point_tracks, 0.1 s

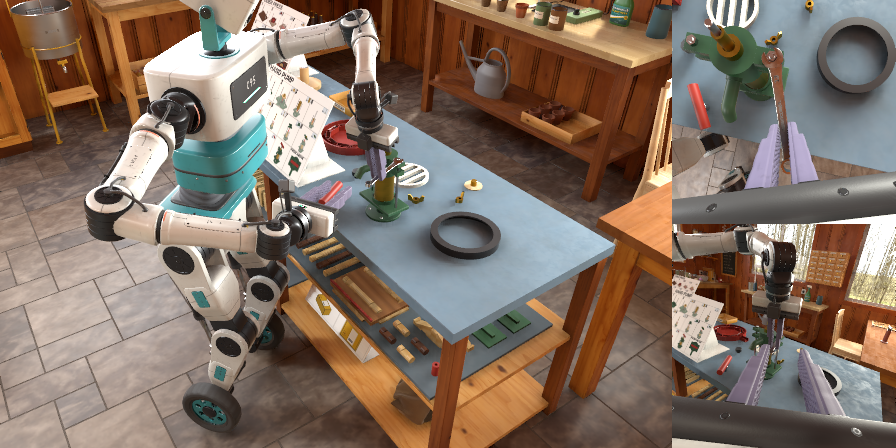R 2 -75 1290, 46 -41 79, 89 26 -38, 40. L 113 -135 1566, 17 65 74, 81 34 -48, 12. Base. Camera 1037, -1 -81 -59
0: (309.0, 210.2, 1.195)
1: (323.9, 185.7, 1.301)
2: (348.1, 192.2, 1.279)
10: (371.9, 138.7, 1.477)
11: (382.5, 174.4, 1.559)
12: (372.4, 170.9, 1.574)
base: (0.000, 0.000, 0.000)

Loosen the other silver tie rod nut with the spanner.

0: (308.9, 210.0, 1.195)
1: (323.9, 185.5, 1.302)
2: (348.0, 192.0, 1.279)
10: (370.1, 140.6, 1.467)
11: (378.8, 175.5, 1.552)
12: (372.5, 173.2, 1.561)
